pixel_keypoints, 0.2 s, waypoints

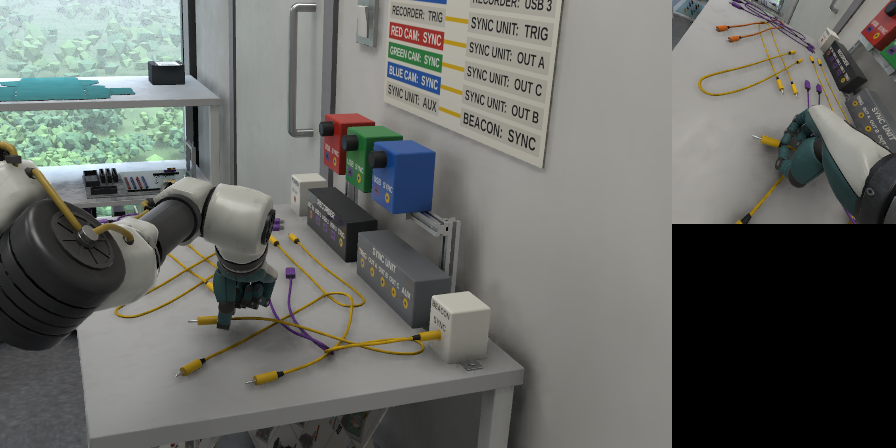R -152 141 1091, -18 93 32, 10 -31 95, 0, tips 17 38 106, 19 53 108, 6 45 63, -10 43 56, -22 42 51. Base. Camera 494, 3 -95 -31

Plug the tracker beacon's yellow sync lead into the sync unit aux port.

R406512500393635502397626501t501506497i501494496m500500500r500500500l501499501 B500500500
